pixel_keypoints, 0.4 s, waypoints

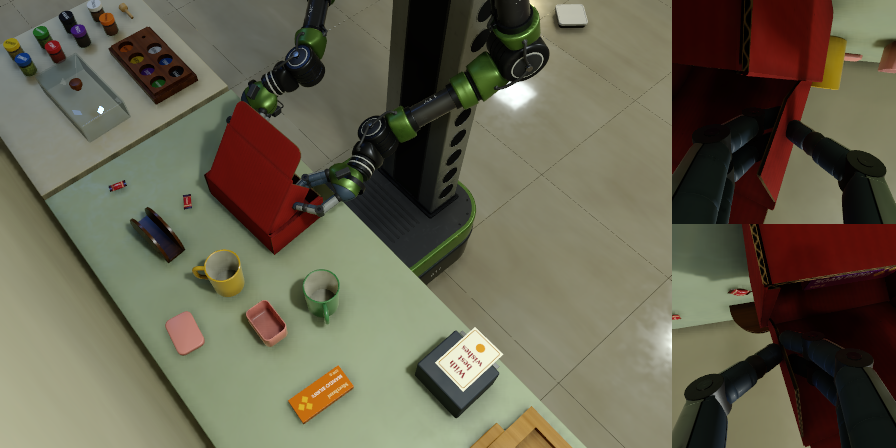R -228 -191 1467, -44 90 -2, 82 40 -40, 0, tips 0 -9 144, 12 5 146, -12 7 146. L -86 -49 1378, -92 39 0, 35 82 -45, 0, tips 0 9 143, 12 -6 145, -12 -5 146. Base. Camera 1283, -3 -51 -86

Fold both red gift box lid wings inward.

R426310503398375502407381501t500506498i500492497m500497499 L510436502462473502459462502t500493499i500516491m500508496 B500500500
